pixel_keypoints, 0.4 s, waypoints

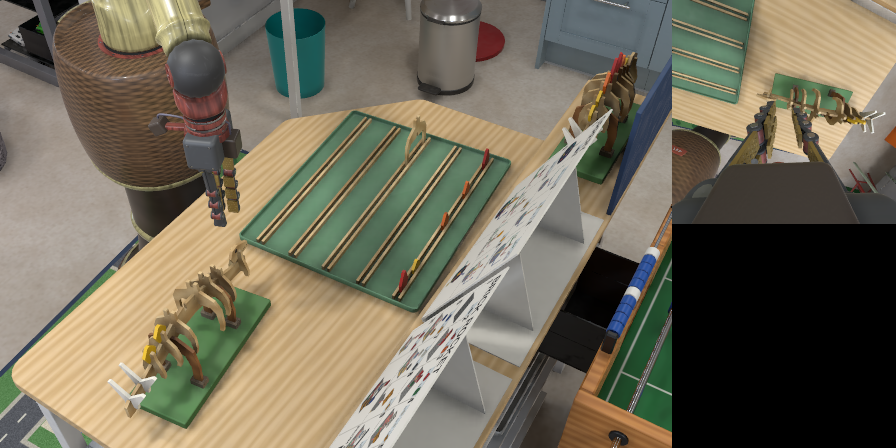R -191 -26 1293, 3 71 71, -18 70 -69, 25. Base. Camera 1171, -3 -71 -71

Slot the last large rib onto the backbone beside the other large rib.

R438326563443394560446421558 B500500500
